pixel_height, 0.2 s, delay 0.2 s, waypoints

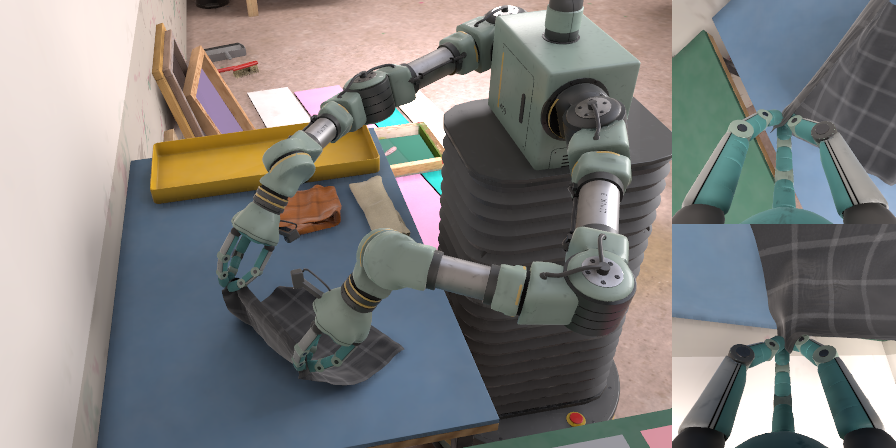R -238 836 903, -50 73 -47, 24 -40 -88, 0, tips 0 -7 147, 7 6 149, -7 1 148. L -90 836 709, -55 83 -6, -13 -2 99, 0, tips 0 6 148, 9 -5 149, -6 -3 149. Base. Camera 961, -3 62 78, 100 5 0

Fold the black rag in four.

R231260154500500500517t500518489i476484483m523490483 L310339154500500500519t500481489i475514484m524514483 B500500500
